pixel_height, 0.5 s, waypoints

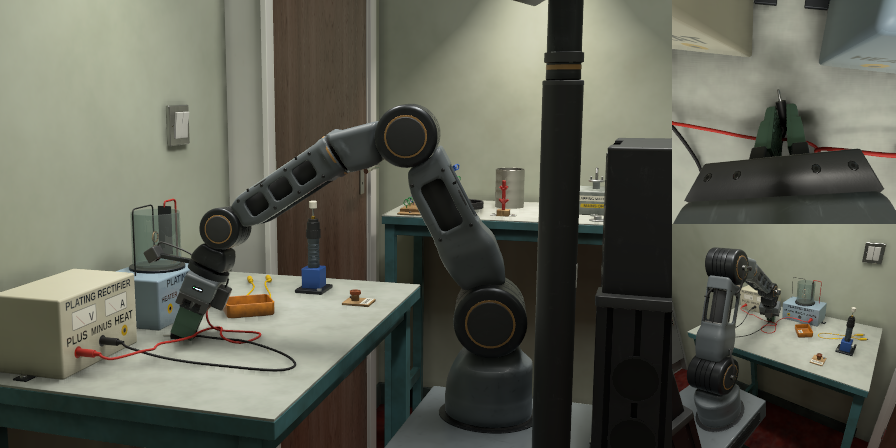R -259 397 1401, -39 92 2, 5 1 100, 11. Base. Camera 416, 0 16 99, 100 1 0

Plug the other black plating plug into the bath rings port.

R183291077500500500489 B500500500
